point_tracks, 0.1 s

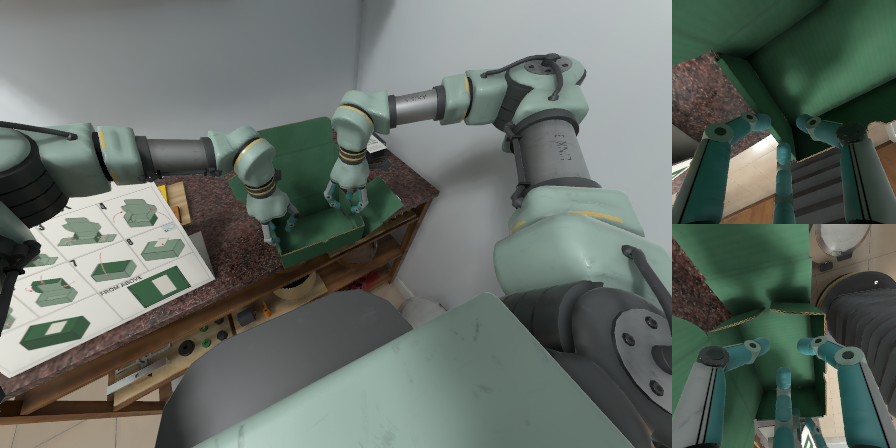R 30 -59 616, -3 60 80, -27 77 -58, 37, tips 0 -27 146, 22 13 146, -23 13 146. L -151 18 593, 3 61 79, 91 -34 23, 35, tips 0 25 146, 22 -13 146, -22 -13 146. Base. Head -24 51. Camera 1392, 0 -62 -78
0: (349.8, 166.7, 0.520)
1: (348.5, 194.4, 0.632)
2: (343.4, 209.1, 0.599)
3: (0.000, -0.027, 0.146)
4: (0.022, 0.013, 0.146)
5: (-0.023, 0.013, 0.146)
10: (265.4, 198.2, 0.498)
11: (287.8, 226.3, 0.599)
12: (267.6, 233.5, 0.586)
13: (0.000, 0.025, 0.146)
14: (0.022, -0.013, 0.146)
15: (-0.022, -0.013, 0.146)
base: (0.000, 0.000, 0.000)
head: (-0.422, 0.898)

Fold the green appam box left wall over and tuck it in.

0: (351.2, 159.7, 0.539)
1: (353.5, 188.1, 0.650)
2: (339.9, 199.1, 0.624)
3: (0.000, -0.028, 0.146)
4: (0.024, 0.014, 0.147)
5: (-0.024, 0.013, 0.146)
10: (266.3, 205.9, 0.515)
11: (289.3, 231.3, 0.617)
12: (267.4, 239.4, 0.604)
14: (0.023, -0.020, 0.149)
15: (-0.024, -0.019, 0.150)
